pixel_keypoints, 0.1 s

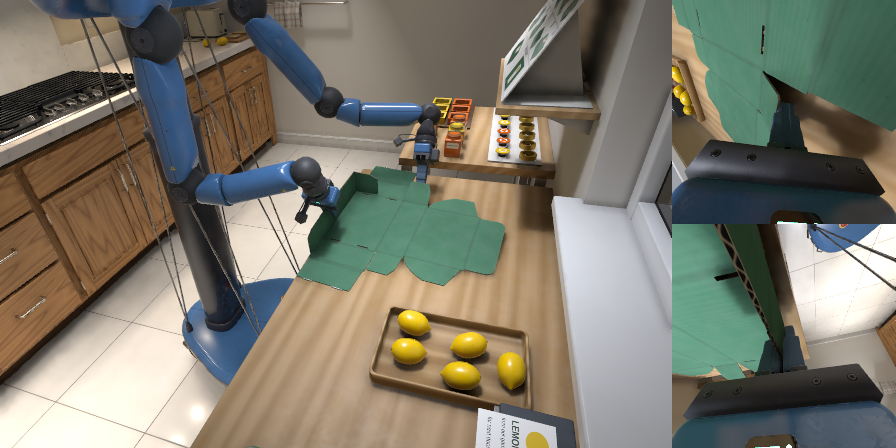R -11 -37 1246, 28 40 88, -90 -21 38, 7. L 266 -122 1352, -12 99 -2, 37 7 93, 0. Base. Camera 728, -6 -83 -56

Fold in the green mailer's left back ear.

R485447514499483510493481507 L583386491583444495580442489 B500500500
